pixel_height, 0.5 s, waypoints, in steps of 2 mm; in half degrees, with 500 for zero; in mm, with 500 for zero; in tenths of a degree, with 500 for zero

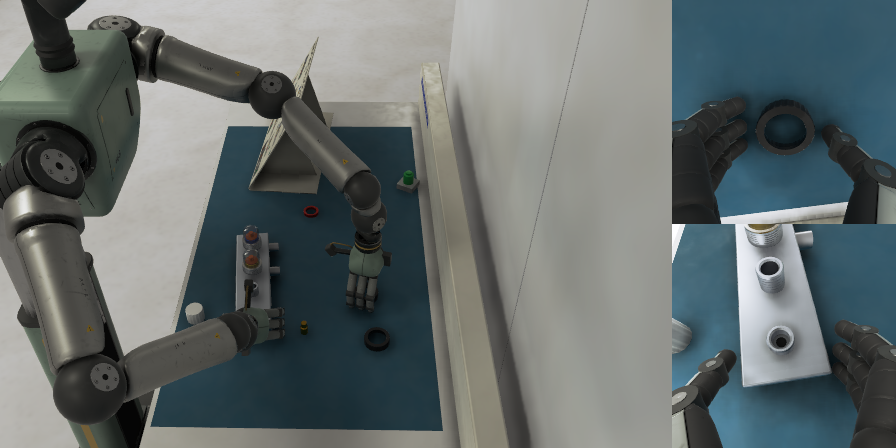R -199 1164 1004, 0 70 71, 100 0 0, 95, tips 0 -57 145, 23 56 147, 0 56 147, -23 57 146. L 55 1176 1108, -1 100 1, 29 -1 96, 74, tips 0 47 146, 23 -44 147, 0 -44 147, -23 -44 147. Base. Camera 2095, -1 66 75, 100 1 0

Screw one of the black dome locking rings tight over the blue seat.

R252321466500500500485t500502500i500489500m500489500r500487500 L365289459500500500466t500483500i500519500m500519500r500519500
